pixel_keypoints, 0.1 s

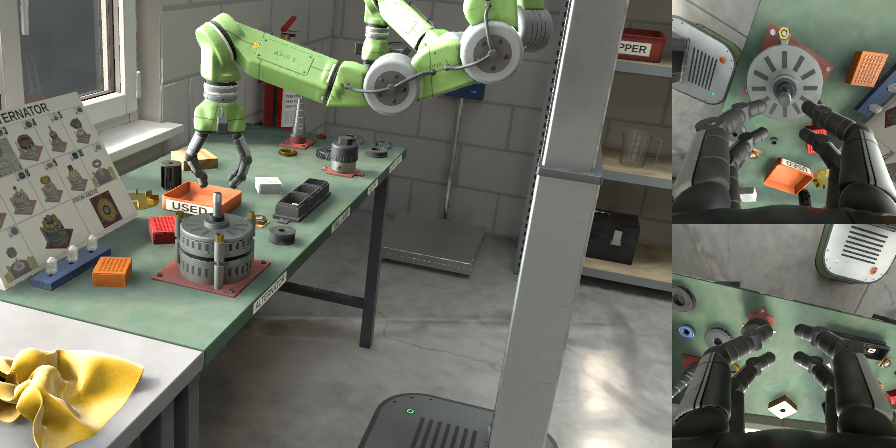R 93 -338 1947, -7 93 36, -7 35 -93, 23, tips 18 -19 146, 18 20 147, -18 19 146, -18 -19 147. L -220 -86 1380, -8 93 36, -98 -2 -19, 38, tips 19 27 146, 18 -27 146, -18 -27 147, -18 27 147. Base. Camera 614, 8 -93 -36

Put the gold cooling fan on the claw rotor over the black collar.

R538239500534306502534310498t500500500i500500500m500499500r500500500 L384324497369419494397419499t500500500i500499500m500499500r500500500 B500500500
